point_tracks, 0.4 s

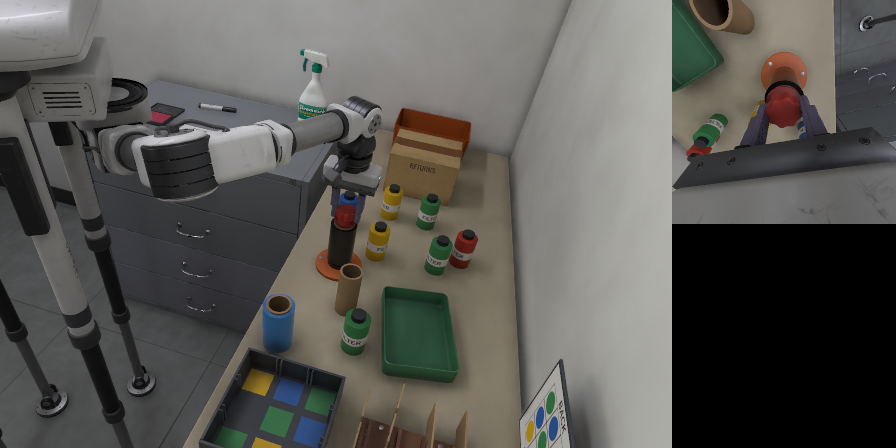R 22 -23 994, -11 79 61, -95 -26 17, 41. Base. Camera 742, 11 -78 -61
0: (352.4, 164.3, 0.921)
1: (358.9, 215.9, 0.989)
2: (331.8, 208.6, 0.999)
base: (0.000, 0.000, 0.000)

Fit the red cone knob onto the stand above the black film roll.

0: (352.4, 164.7, 0.922)
1: (362.2, 217.2, 0.987)
2: (329.2, 208.7, 1.000)
